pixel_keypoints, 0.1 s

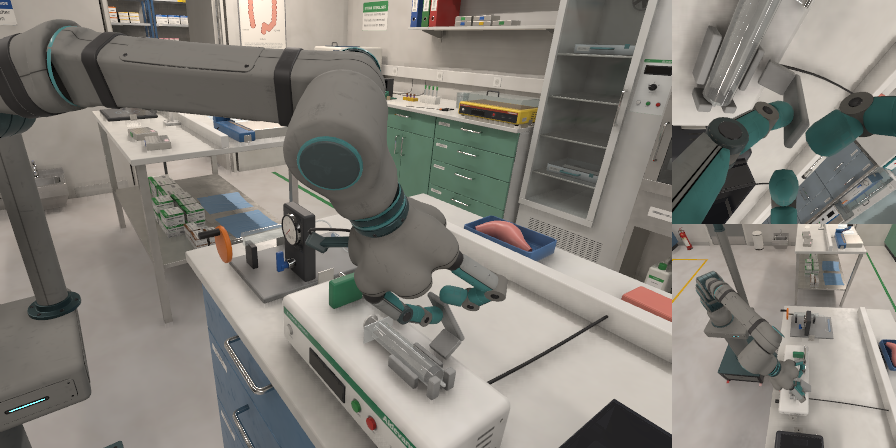R 124 109 527, 44 65 62, 71 -68 21, 20, tips 0 -2 180, 25 14 132, -25 14 132. Camera 1400, 2 -91 -41

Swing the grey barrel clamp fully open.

R578533522601628522618599518t500503498i500500500m501500500
